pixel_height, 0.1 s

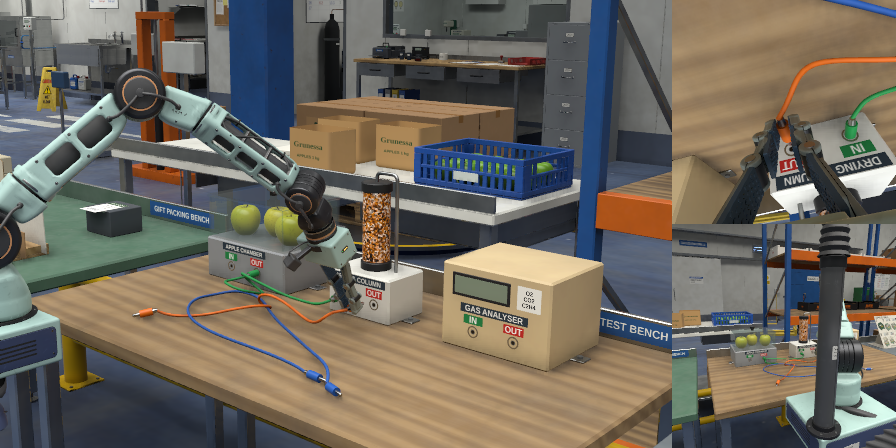R 30 588 1838, 31 88 35, -74 -1 67, 14. Base. Camera 651, 0 22 97, 100 0 0

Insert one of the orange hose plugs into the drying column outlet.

R352304054500500500486 B500500500
